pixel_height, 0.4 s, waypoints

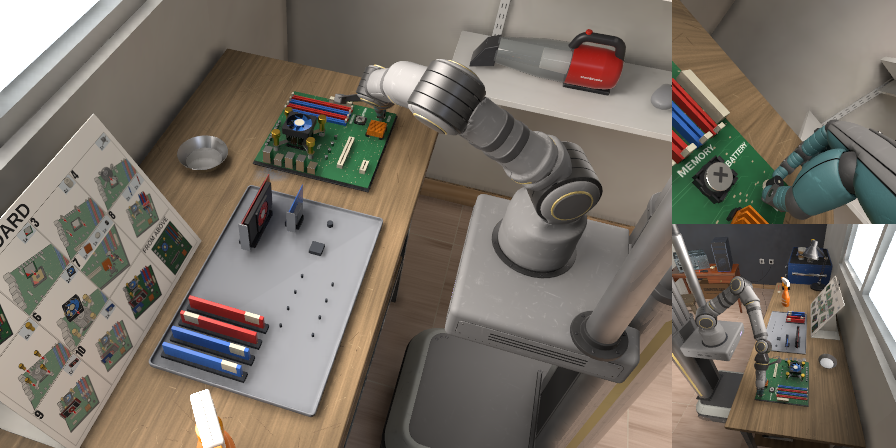R 132 897 1099, 7 99 14, 29 -15 95, 1, tips 13 31 104, 13 52 105, 5 37 56. Base. Camera 926, 2 76 65, 100 -3 0

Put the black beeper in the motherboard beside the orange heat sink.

R382112029500501500505t500496500i500503500m500500500 B500500500
